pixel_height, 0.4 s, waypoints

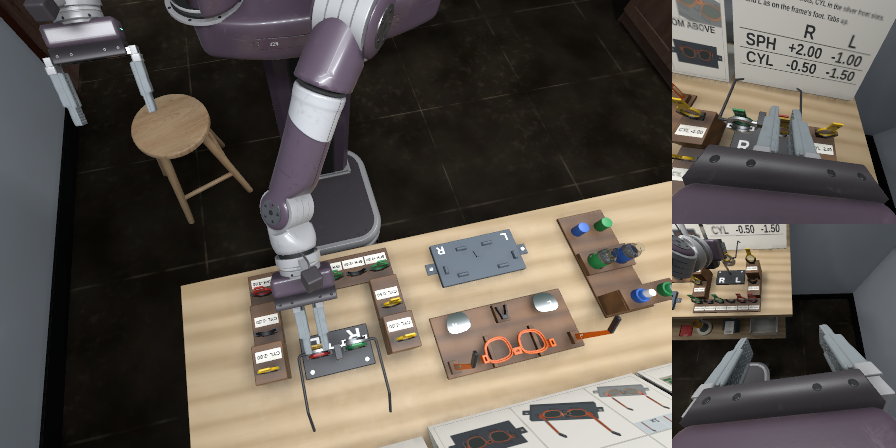R -344 460 387, 16 73 -66, -94 -10 -34, 94. L -32 622 56, 19 53 -83, -98 1 -22, 17. Base. Camera 782, 0 92 39, 100 0 0

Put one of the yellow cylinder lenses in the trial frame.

R115109323500500500500 L315342154500500500491 B500500500
